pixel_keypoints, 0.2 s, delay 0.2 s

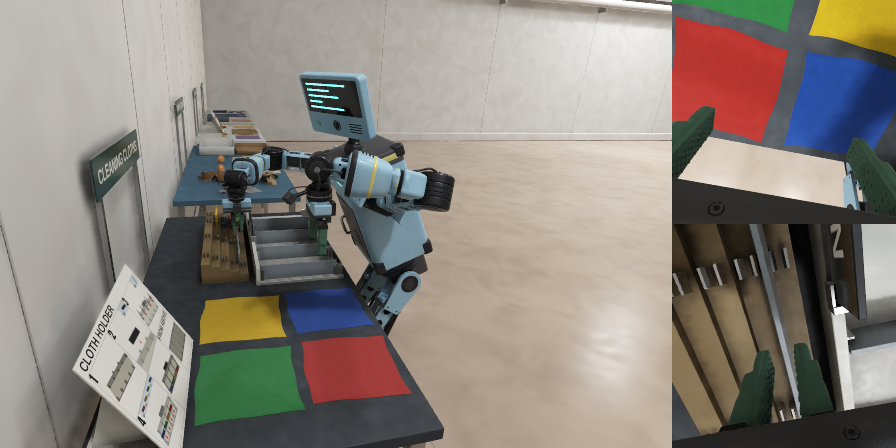R -404 16 1697, -4 94 34, 97 -5 26, 18. L -50 48 1126, -4 94 34, -24 -34 91, 110. Base. Camera 743, 4 -94 -34

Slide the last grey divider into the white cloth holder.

R400485511397526510406525510 L482462500 B500500500
